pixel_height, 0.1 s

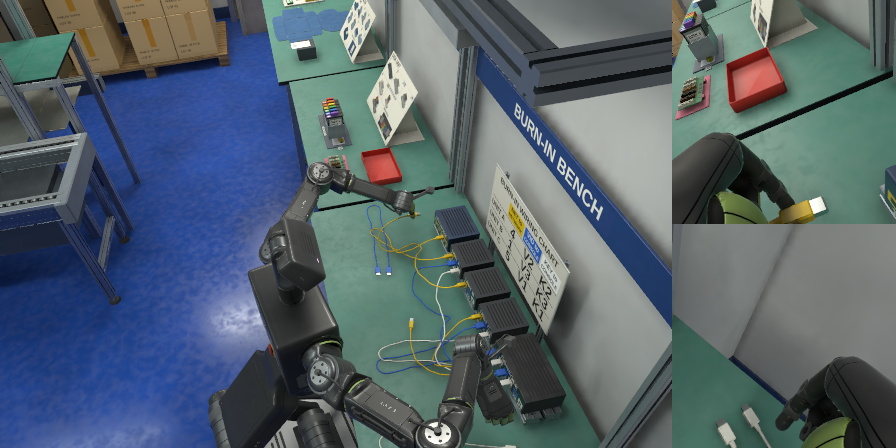R 320 1330 607, 15 99 7, 37 1 -93, 12, tips 15 28 124, 15 66 126, 6 43 74, -10 40 66, -21 39 60. L 175 1373 1412, 29 95 8, 23 1 -97, 1, tips 15 -36 123, 16 -59 125, 7 -45 63, -10 -43 56, -21 -41 51. Base. Camera 1498, -6 70 71, 100 8 0

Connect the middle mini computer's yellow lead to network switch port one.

R499412169500500500499t500500500i500500500m500500500r500500500l500500500 L410213126500500500499t503481492i504521491m500500500r500501500l500500500 B500500494
